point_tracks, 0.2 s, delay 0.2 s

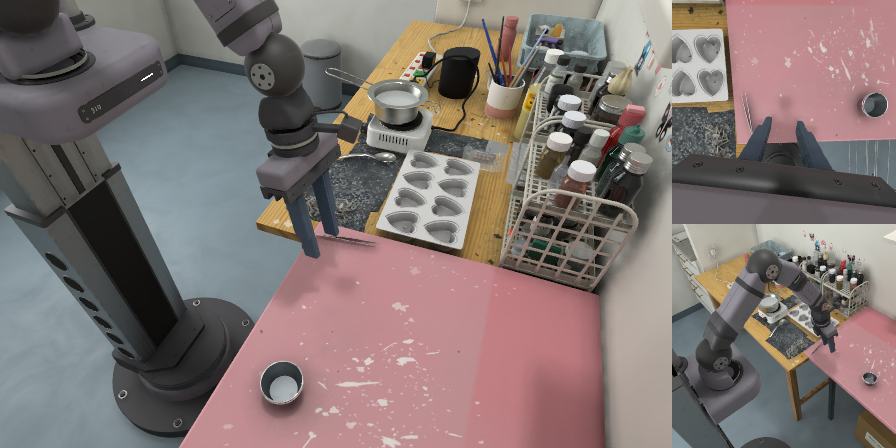R -23 23 655, 18 77 62, -53 60 -60, 45. Camera 581, -1 -71 -71
0: (303.3, 174.0, 0.581)
1: (331.2, 225.0, 0.675)
2: (308.7, 250.5, 0.635)

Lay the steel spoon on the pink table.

0: (322.2, 135.6, 0.648)
1: (341.4, 186.5, 0.743)
2: (330.7, 204.8, 0.708)
